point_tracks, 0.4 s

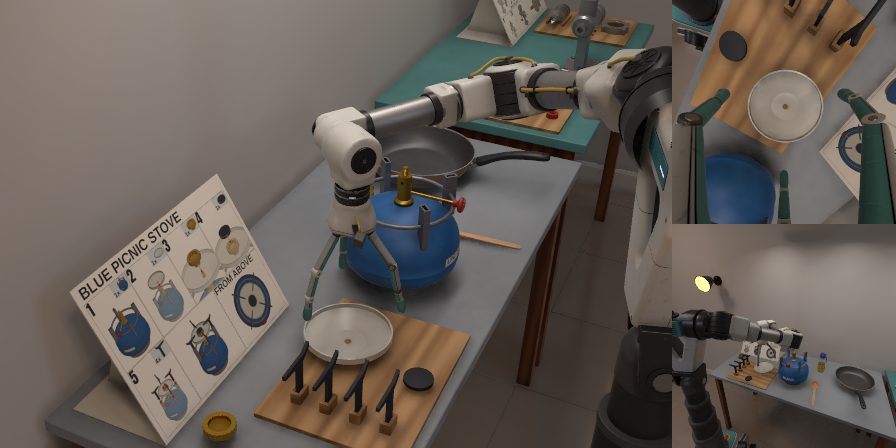R 26 127 1613, -1 84 54, -93 -20 31, 175, tips 0 -96 199, 83 48 200, -84 48 199. Base. Camera 1089, 1 -85 -53
0: (350.4, 237.9, 1.549)
1: (400.7, 306.0, 1.583)
2: (300.1, 281.3, 1.644)
3: (0.000, -0.096, 0.199)
4: (0.083, 0.048, 0.200)
5: (-0.084, 0.048, 0.199)
base: (0.000, 0.000, 0.000)

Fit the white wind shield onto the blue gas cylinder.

0: (349.4, 250.1, 1.557)
1: (399.2, 317.6, 1.591)
2: (298.8, 292.7, 1.650)
5: (-0.083, 0.048, 0.199)
